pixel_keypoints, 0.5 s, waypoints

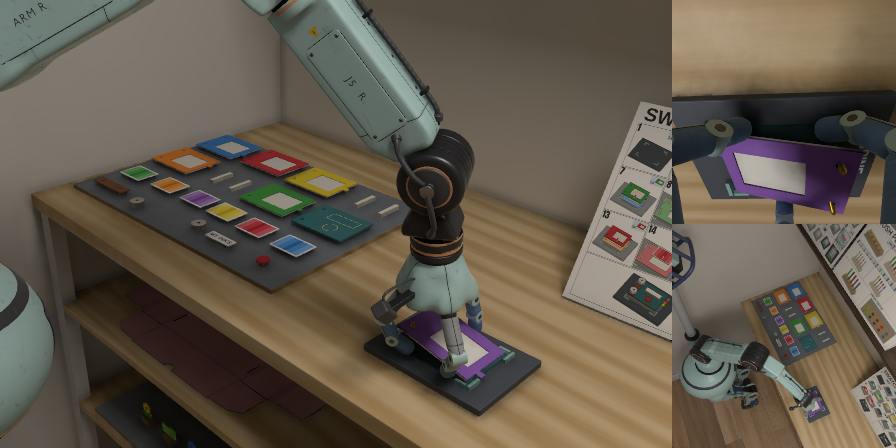R 124 159 935, 7 86 51, -23 -48 84, 83, tips 0 -37 137, 31 18 137, -66 39 148. Base. Camera 580, 2 -90 -44

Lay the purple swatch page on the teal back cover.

R598577502614738500583656504t500502500i499500500m496499497 B500500500
